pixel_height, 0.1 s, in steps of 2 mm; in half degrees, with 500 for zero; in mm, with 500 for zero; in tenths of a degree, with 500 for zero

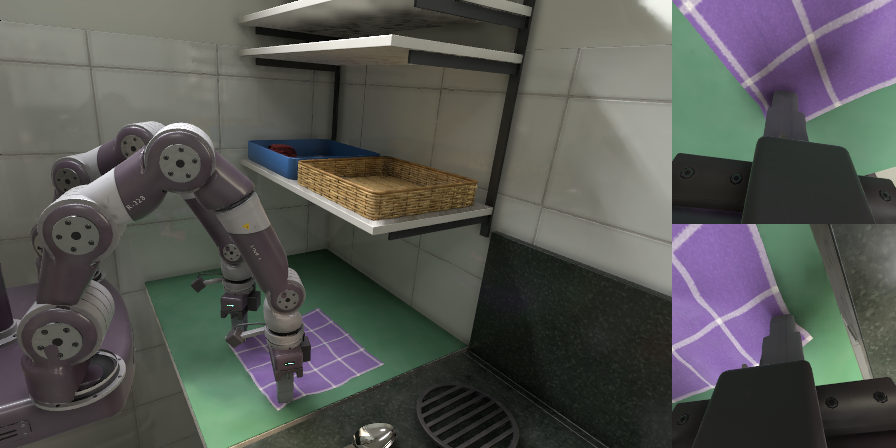R -63 561 618, 3 100 0, 29 0 -96, 0. L -189 562 798, 1 100 0, -13 0 -99, 0. Base. Camera 1415, 2 33 95, 100 -6 0

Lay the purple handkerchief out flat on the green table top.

R262405423500504502500 L220340423501505502500 B500500500
